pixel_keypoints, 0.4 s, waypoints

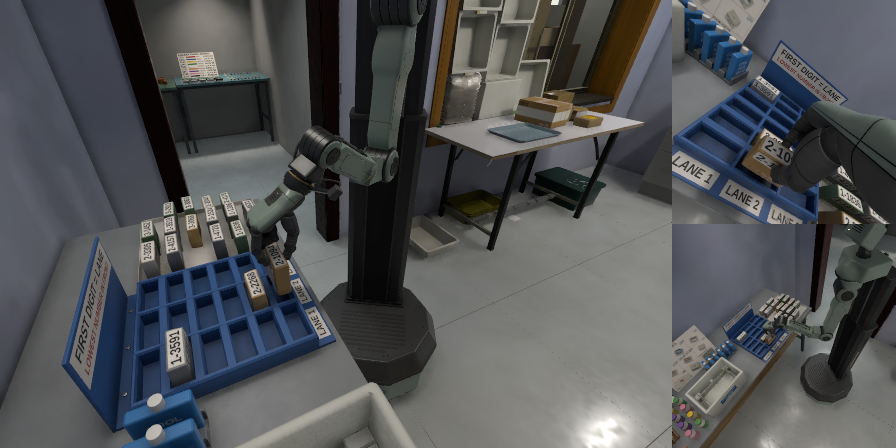R -136 74 728, 0 84 54, -91 22 -36, 15, tips 19 32 148, 20 80 150, 8 54 75, -13 51 68. Base. Camera 587, -1 -84 -54

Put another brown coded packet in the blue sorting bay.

R437501529446564523438568531t501515496i502485496m500500500r500500500 B500500500
